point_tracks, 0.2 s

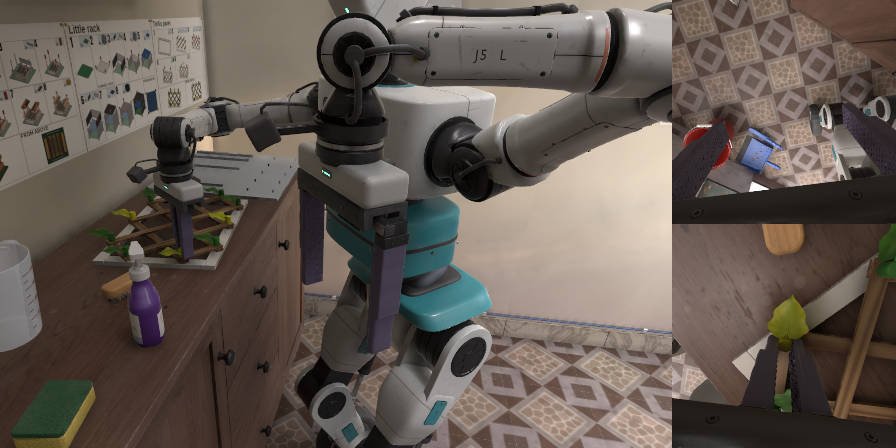R -328 57 1018, -3 91 42, -69 -33 65, 13. L 7 86 511, -4 91 42, -50 -38 78, 128. Base. Camera 529, 4 -91 -42
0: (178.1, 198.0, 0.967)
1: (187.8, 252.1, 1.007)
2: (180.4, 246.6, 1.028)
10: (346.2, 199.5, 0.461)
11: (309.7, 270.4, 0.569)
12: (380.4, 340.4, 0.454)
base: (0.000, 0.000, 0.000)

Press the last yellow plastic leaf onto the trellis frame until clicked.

0: (177.8, 194.1, 0.963)
1: (185.6, 247.5, 1.007)
2: (181.2, 244.2, 1.020)
10: (347.7, 198.8, 0.461)
11: (310.8, 269.9, 0.569)
12: (381.7, 339.8, 0.454)
